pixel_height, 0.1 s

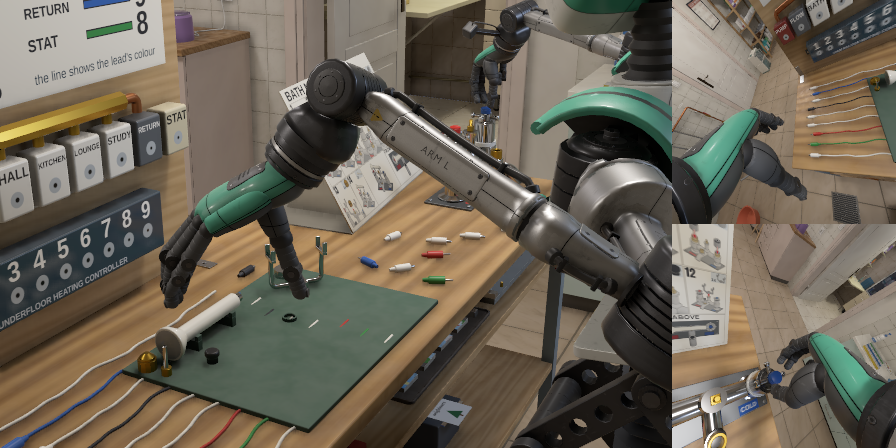R 326 470 1949, 1 100 0, -30 0 96, 32, tips 15 24 124, 24 71 125, 6 70 126, -10 40 65, -21 39 59. L -96 375 793, -1 100 0, 100 1 -2, 96, tips 15 12 123, 21 -106 124, 4 -106 125, -13 -107 122, -28 -104 102. Base. Camera 648, 0 36 93, 100 0 0

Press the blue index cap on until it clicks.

R484103169500500500501t500500500i500500500m500500500r500500500l500500501 L238286273 B500500500
